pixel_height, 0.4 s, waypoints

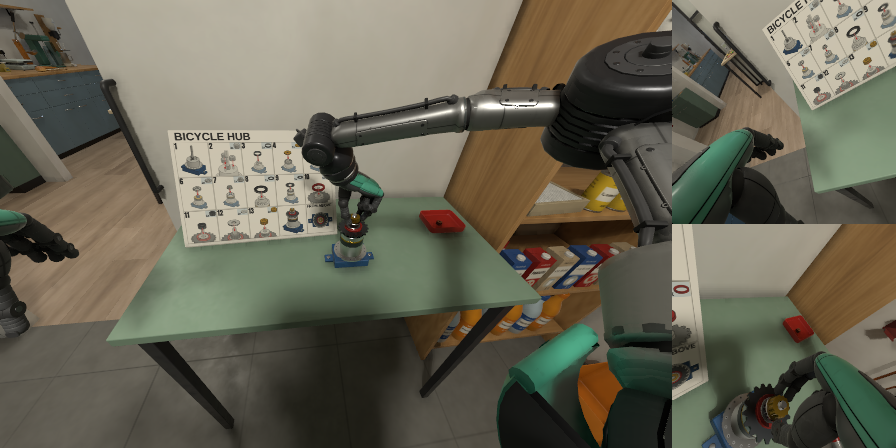R 62 305 429, 1 100 0, 83 0 56, 27, tips 9 25 124, 24 67 125, 7 67 125, -11 43 56, -22 42 51. L -354 251 177, 0 100 0, 41 0 -91, 96, tips 15 12 123, 21 -106 124, 4 -106 125, -13 -107 122, -28 -104 102. Base. Camera 445, 4 61 79, 100 -6 0

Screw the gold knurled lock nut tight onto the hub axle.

R354215141500396501501t504500501i500500501m500501501r500498507l501498506 L042282194500500500500 B500500500
